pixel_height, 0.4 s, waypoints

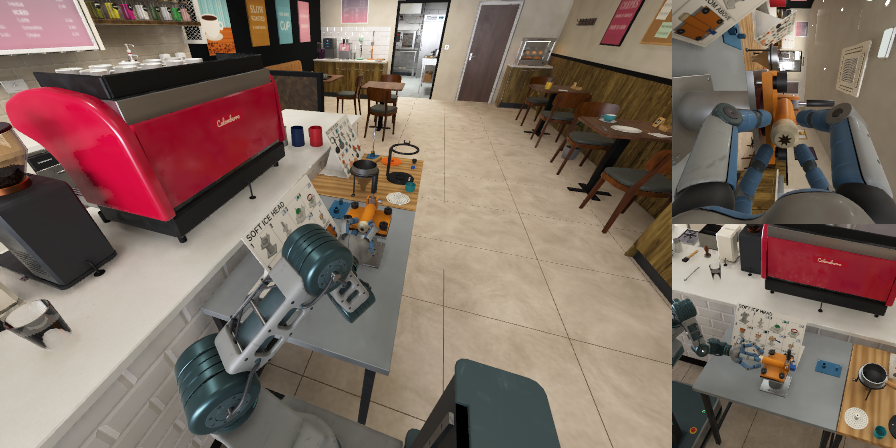R 89 538 688, 32 0 95, 67 -71 -22, 51, tips 0 -35 157, 35 0 157, 0 35 157, -35 0 157. Base. Head -71 37. Camera 728, 0 60 80, 100 0 0

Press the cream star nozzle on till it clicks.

R358234208490500503499t500500500i500500500m500500500r500500499 B500500500
